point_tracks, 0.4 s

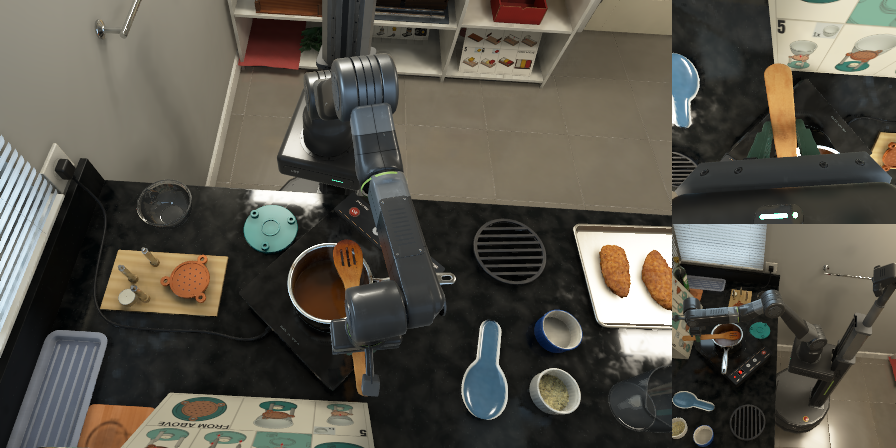R 45 225 807, -2 47 88, -99 8 -7, 32. Base. Camera 1010, 3 -46 -89
0: (365.3, 329.5, 0.701)
1: (373.9, 344.6, 0.809)
2: (345.6, 347.5, 0.806)
base: (0.000, 0.000, 0.000)

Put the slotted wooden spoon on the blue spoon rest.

0: (391.2, 320.4, 0.694)
1: (387.0, 335.2, 0.803)
2: (377.5, 341.2, 0.798)
